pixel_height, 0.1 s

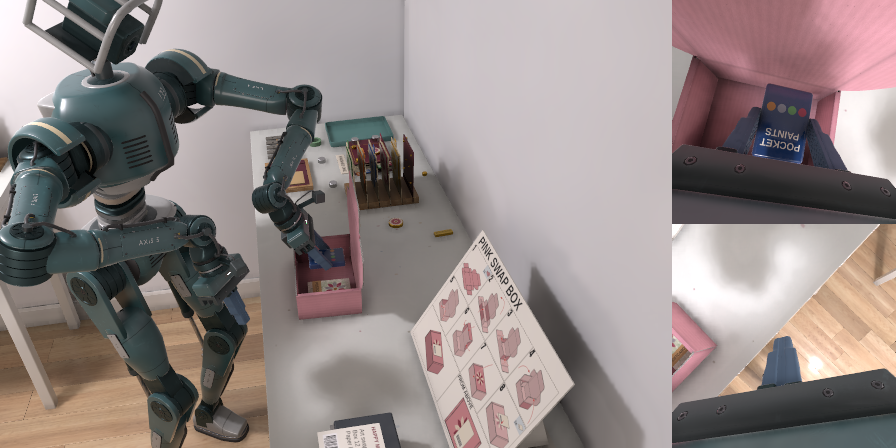R -238 866 955, 32 94 -15, -44 1 -90, 0. L -77 911 1208, 54 84 4, 9 0 -100, 57. Base. Camera 1027, -3 56 83, 100 6 0

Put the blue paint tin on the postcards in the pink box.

R241316161 L325267083500500500494 B500500500
